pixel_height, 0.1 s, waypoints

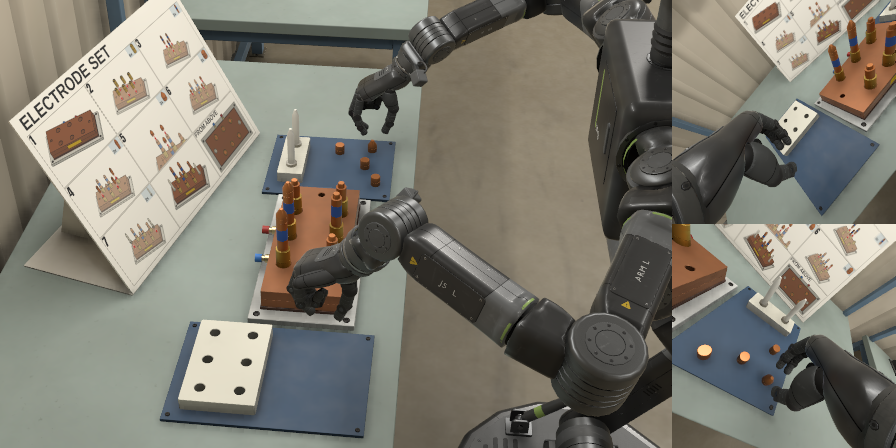R 80 1136 1749, 0 100 0, -99 0 11, 26, tips 14 26 125, 24 68 126, 6 67 125, -10 40 66, -21 39 60. L -13 1012 1081, 0 100 0, 90 0 -43, 26, tips 15 -26 125, 23 -67 125, 6 -68 125, -10 -40 66, -22 -39 59. Base. Camera 1192, 0 62 78, 100 0 0

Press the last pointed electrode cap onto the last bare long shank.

R373128052500500501499t500500500i500499500m499499500r500500498l500501500 L325307179500500500499t500500499i500500500r500500499l500500500 B500500500
